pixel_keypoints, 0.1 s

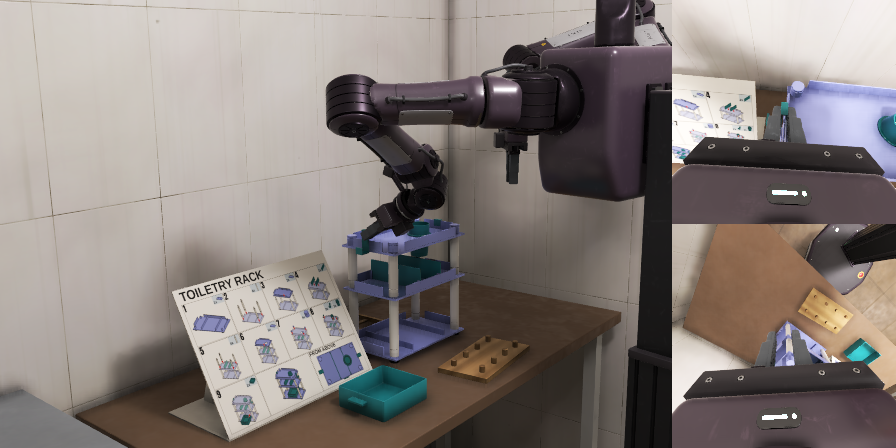R 434 -113 1898, 2 98 21, -1 21 -98, 22. L 76 22 1758, -59 45 67, 67 -17 72, 9. Base. Camera 685, -3 -98 -20

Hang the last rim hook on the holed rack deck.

R675358500672429500675432500 L566477501535512499529515503 B500500500
